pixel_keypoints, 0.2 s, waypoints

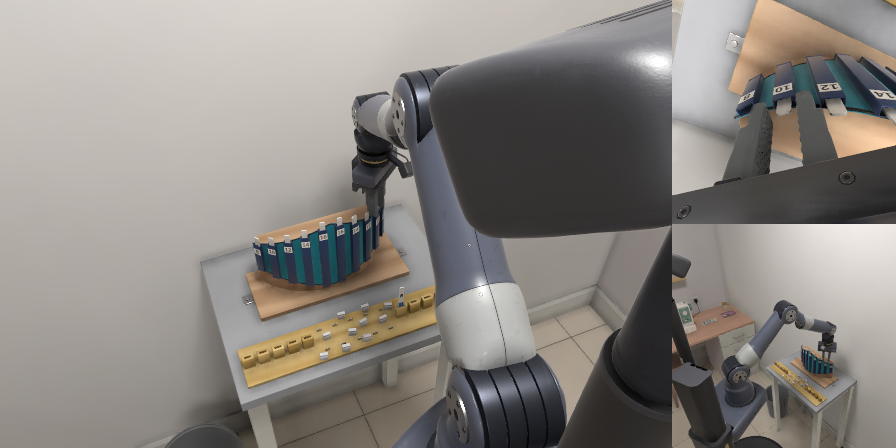R 83 -38 1210, 6 73 68, -49 61 -62, 21. Base. Camera 976, -4 -73 -68

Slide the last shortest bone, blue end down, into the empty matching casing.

R539391486544454487534471487
